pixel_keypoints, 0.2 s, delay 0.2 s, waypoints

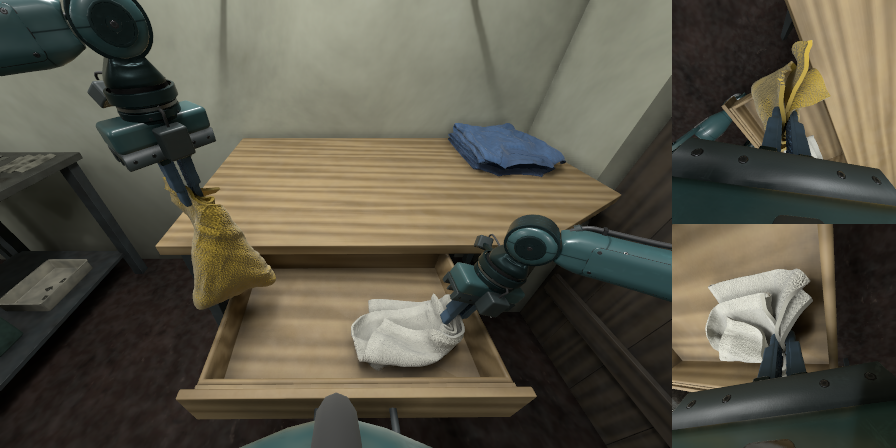R 221 180 487, -29 76 59, 96 23 18, 7. L -223 -45 388, -1 74 68, 64 -52 57, 8. Base. Head 0 38. Camera 1181, 0 -79 -62

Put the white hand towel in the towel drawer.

R653582505608639505618641503 L317335500362450496348460503 B500500500 E500495
